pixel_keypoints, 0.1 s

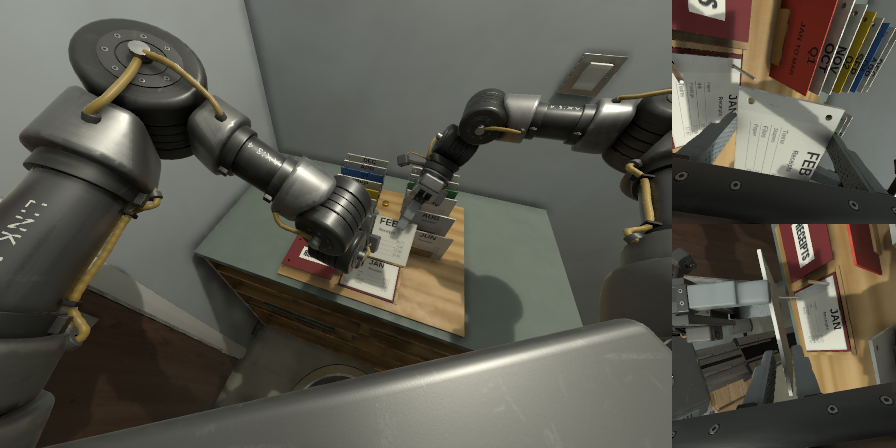R 159 0 540, -51 84 19, 24 -7 97, 20. L 79 26 553, 37 -4 93, 24 -96 -13, 104. Base. Camera 611, 0 -63 -78

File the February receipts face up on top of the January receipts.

R595431498566497498565496498 L516522499536481500524546498 B500500500
